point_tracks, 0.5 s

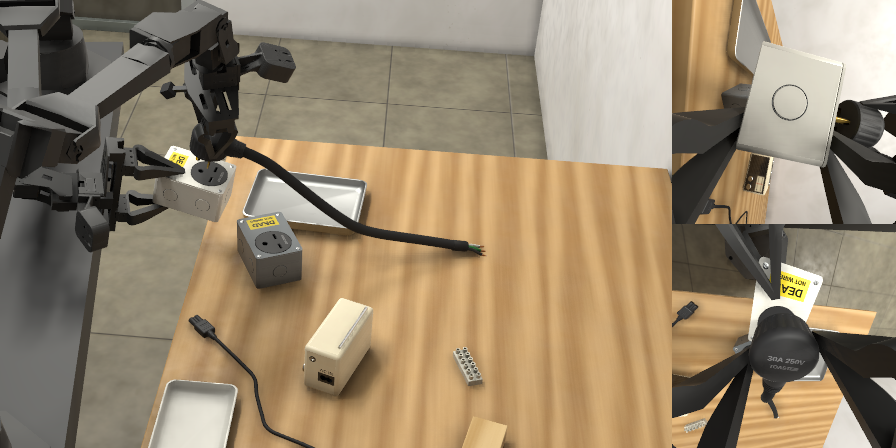R -173 -119 1553, -6 67 74, -28 -73 63, 54. L -231 -53 1599, 95 2 31, 23 -70 -67, 55. Camera 1035, 4 -80 -59
0: (207.8, 70.9, 1.464)
1: (215.8, 155.8, 1.529)
2: (204.5, 119.6, 1.576)
10: (87.4, 183.4, 1.562)
11: (176.6, 166.4, 1.573)
12: (169.7, 204.4, 1.624)

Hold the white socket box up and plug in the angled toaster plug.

0: (207.7, 75.9, 1.472)
1: (218.2, 159.3, 1.537)
2: (209.5, 129.5, 1.580)
10: (87.4, 183.4, 1.562)
11: (176.2, 169.0, 1.577)
12: (170.1, 201.9, 1.620)
